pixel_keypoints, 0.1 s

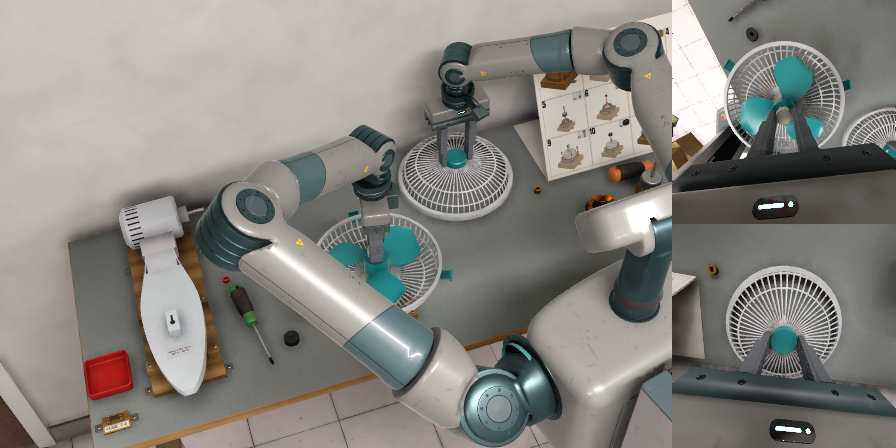R 265 -149 1976, 8 65 76, -95 27 -13, 48. L 74 45 1687, 7 65 76, -9 -75 65, 29. Base. Camera 1502, -8 -64 -76

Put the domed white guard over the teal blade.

R619322475631379476605389477 L535472502541530495536540508 B500500500
